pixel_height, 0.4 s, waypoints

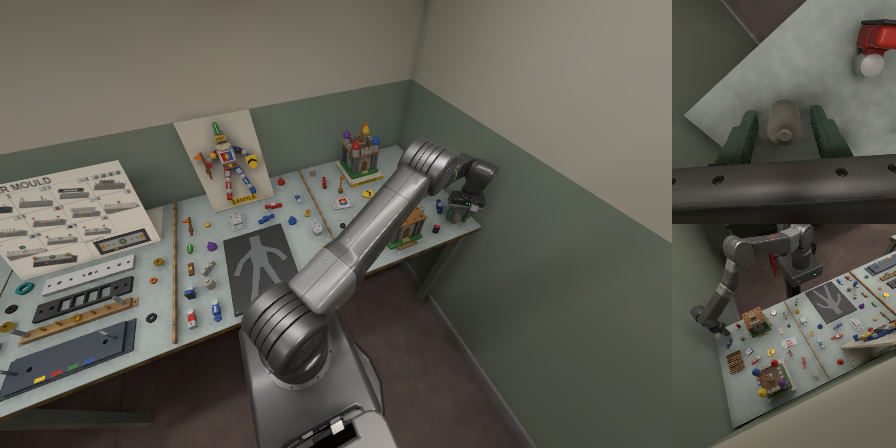R 471 720 617, 0 100 1, -98 0 20, 50. Base. Camera 743, 0 77 63, 100 0 0

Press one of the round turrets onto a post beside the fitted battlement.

R455217023500500500468 B500500500
